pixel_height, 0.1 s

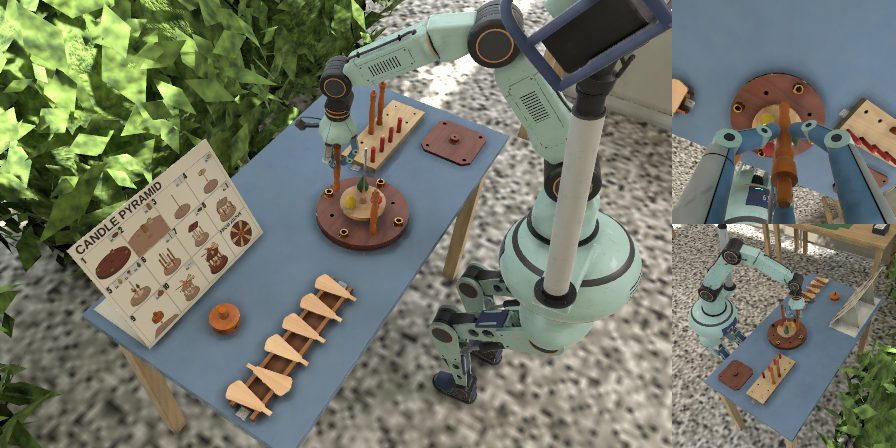R 10 996 1065, 0 100 0, 53 0 85, 13, tips 0 -14 145, 12 8 146, -13 7 145. Base. Camera 1186, 1 76 65, 100 -1 0

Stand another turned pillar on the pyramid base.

R331176166499496500487t500518490i476486483m523487484 B500500500
